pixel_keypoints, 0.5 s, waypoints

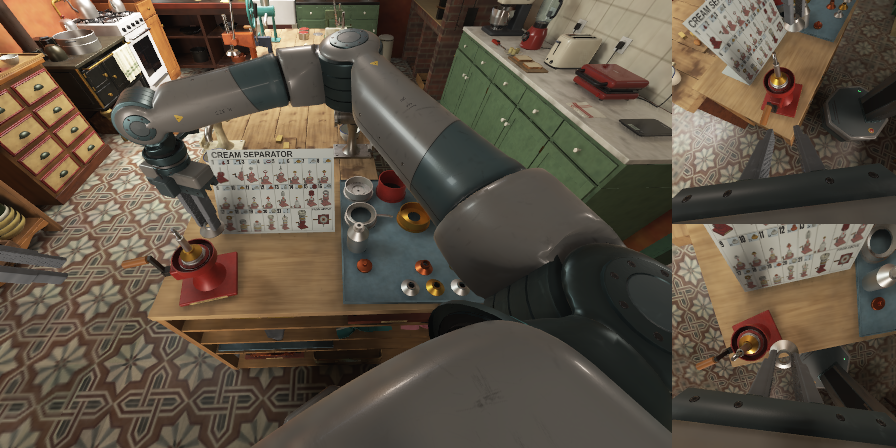R -303 -5 602, 1 64 77, 95 24 -21, 27. L -580 95 528, 40 32 86, 60 62 -51, 36. Base. Head -32 50. Camera 1602, 0 -63 -77

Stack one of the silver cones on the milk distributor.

R296430491321486491334491495 L134549500 B500500500 E500500
